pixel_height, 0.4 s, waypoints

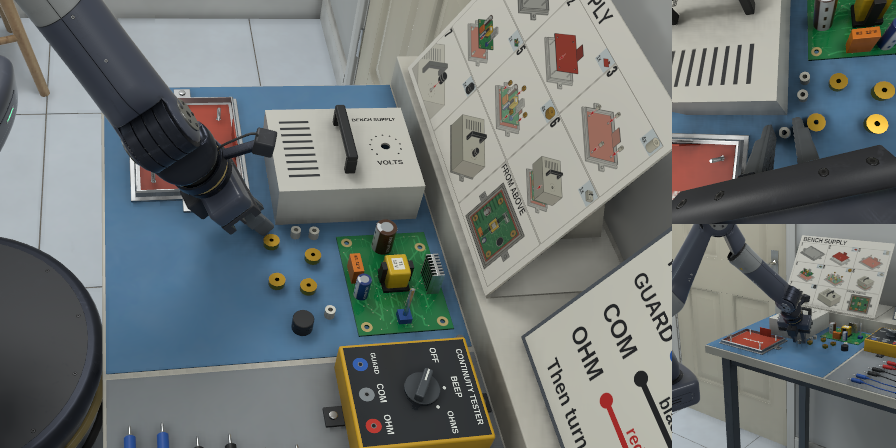R 11 867 771, 51 82 25, 43 0 -90, 24. Base. Camera 886, 10 74 66, 99 -13 0

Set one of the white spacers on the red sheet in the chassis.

R256215017500500499478 B500500500
